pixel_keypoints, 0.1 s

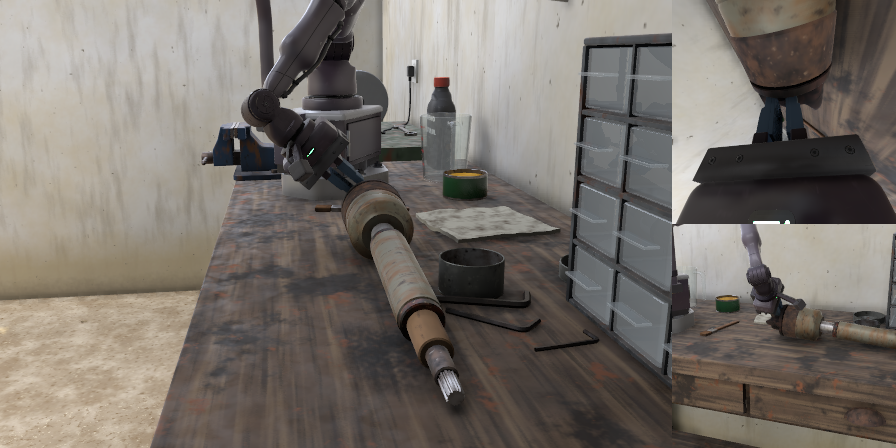R 26 -64 1032, 76 59 27, -64 74 20, 9. Camera 1169, -2 -97 -25

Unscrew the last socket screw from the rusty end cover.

R481335492525431501513440497
